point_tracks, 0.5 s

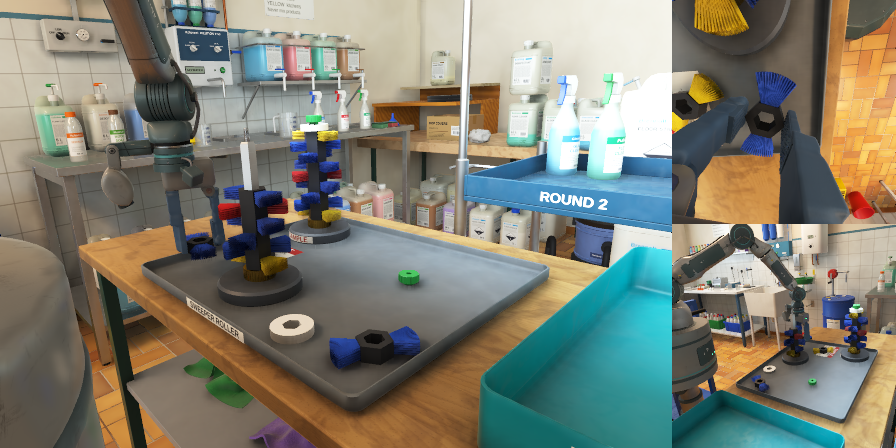R -262 36 791, 4 96 29, -92 14 -36, 45. Camera 303, -4 -96 -28
0: (176.3, 176.1, 0.756)
1: (204.7, 240.6, 0.802)
2: (166.3, 246.5, 0.779)

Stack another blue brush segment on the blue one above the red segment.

0: (167.9, 99.9, 0.694)
1: (196.6, 175.4, 0.732)
2: (161.2, 178.0, 0.724)
